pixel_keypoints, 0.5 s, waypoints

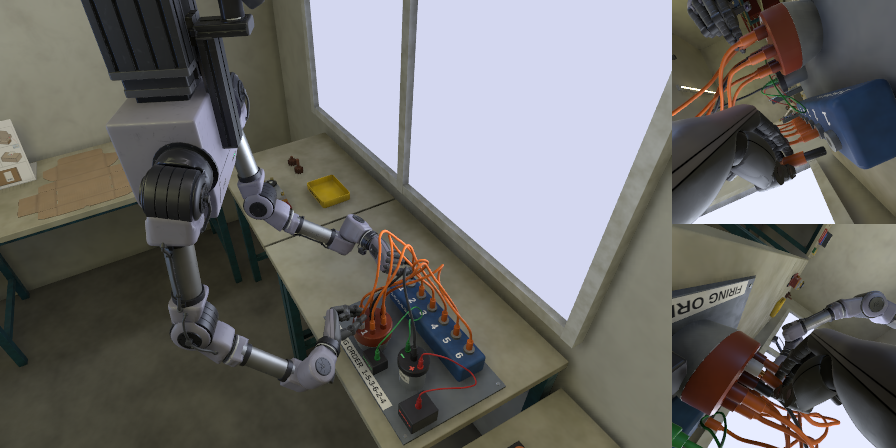R 67 255 1273, 86 -30 41, -50 -53 68, 4, tips 13 36 124, 21 57 126, 5 53 126, -12 43 56, -28 40 51. L 227 133 1403, 97 24 -1, 16 -60 78, 9, tips 13 -33 124, 21 -57 125, 5 -57 125, -12 -43 56, -28 -40 51. Base. Camera 1983, -6 -77 -64

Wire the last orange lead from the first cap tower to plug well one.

R485663507523642510521636505t509547471i498474488m500473483r500499501l500500500 L535549500573559497572566502t504475491i499512494m500511495r500500500l500501500 B500500500
